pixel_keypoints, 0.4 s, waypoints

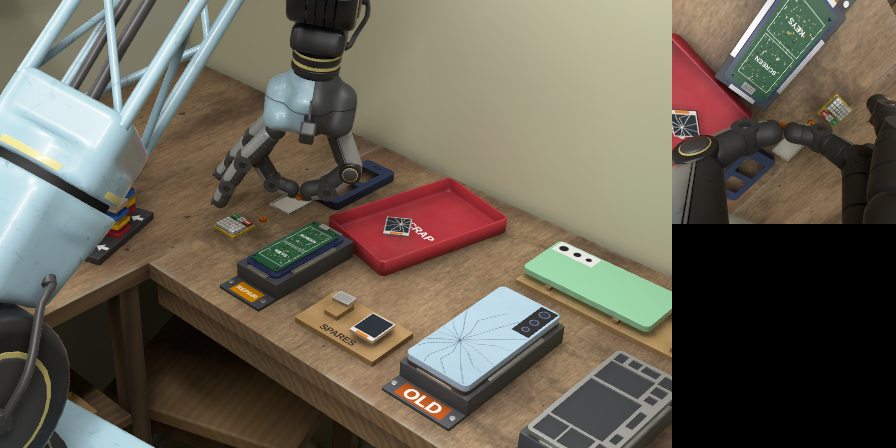R -49 -39 1451, -13 84 53, -99 -16 0, 0, tips 0 -14 159, 30 96 176, 0 10 161, -30 105 172. Camera 806, 2 -85 -53

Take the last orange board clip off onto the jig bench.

R447329526448450525436442531t500507495i500494502m500490494r500496502
